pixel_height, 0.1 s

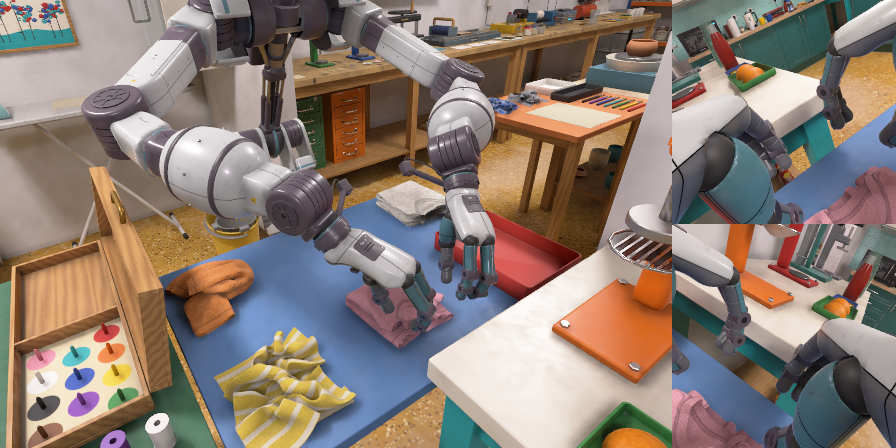R 91 485 522, 28 96 5, 75 -18 -63, 42, tips 21 27 153, 30 89 155, 6 89 154. L 198 488 592, -14 96 -24, -30 19 94, 42, tips 21 -27 153, 30 -89 155, 6 -89 155. Base. Camera 585, -2 51 86, 100 5 0

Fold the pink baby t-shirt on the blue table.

R398308104497484500501t500500500i500500500m500500500 L458277101500515498501t500500500i500499500m500500500
